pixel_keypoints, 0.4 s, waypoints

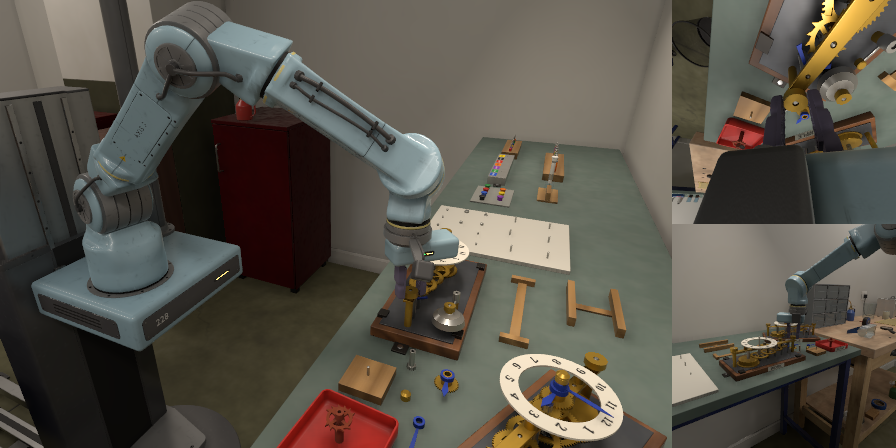R 105 101 672, 0 92 40, 96 -12 26, 24. Base. Camera 461, 0 -91 -41

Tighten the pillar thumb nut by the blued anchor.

R572487511560590525573593497
